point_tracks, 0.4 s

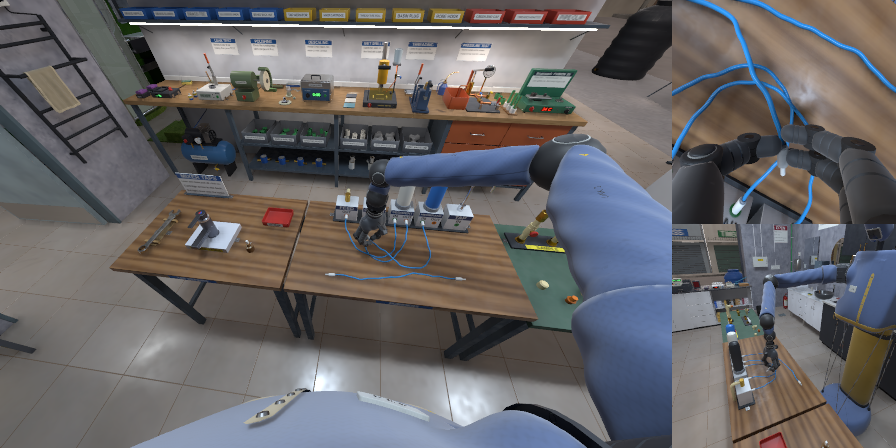R 150 74 999, 1 65 76, -92 31 -25, 1, tips 0 -14 158, 15 6 161, -15 13 160. Base. Camera 857, 0 -68 -74
0: (371.7, 222.1, 0.907)
1: (370.6, 238.9, 1.001)
2: (366.5, 240.4, 0.996)
3: (0.000, -0.014, 0.158)
4: (0.015, 0.006, 0.161)
5: (-0.015, 0.013, 0.160)
base: (0.000, 0.000, 0.000)

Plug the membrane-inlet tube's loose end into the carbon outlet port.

0: (376.7, 217.3, 0.932)
1: (375.5, 234.5, 1.024)
2: (371.1, 234.9, 1.023)
3: (0.000, 0.008, 0.142)
4: (0.015, -0.014, 0.148)
5: (-0.015, -0.007, 0.149)
